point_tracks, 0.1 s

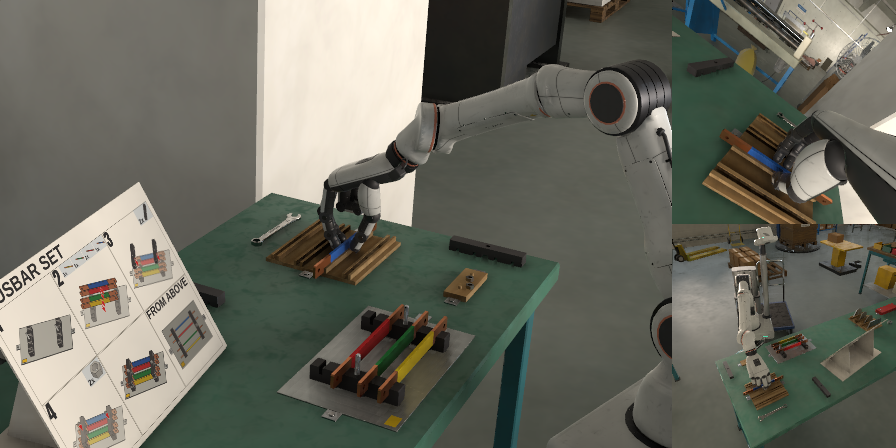R 21 30 2074, -10 89 43, -88 -28 37, 14, tips 21 49 176, 34 84 178, 9 84 177, -14 57 93, -30 55 85. Base. Camera 1772, 4 -91 -41
0: (353.0, 181.1, 2.022)
1: (354.0, 241.1, 2.068)
2: (338.3, 236.0, 2.080)
3: (0.021, 0.049, 0.176)
4: (0.034, 0.084, 0.178)
5: (0.009, 0.084, 0.177)
6: (-0.014, 0.057, 0.093)
7: (-0.030, 0.055, 0.085)
base: (0.000, 0.000, 0.000)

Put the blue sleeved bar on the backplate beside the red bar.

0: (352.8, 181.2, 2.022)
1: (353.2, 240.9, 2.068)
2: (338.7, 236.2, 2.080)
3: (0.021, 0.051, 0.176)
4: (0.034, 0.081, 0.178)
5: (0.009, 0.082, 0.177)
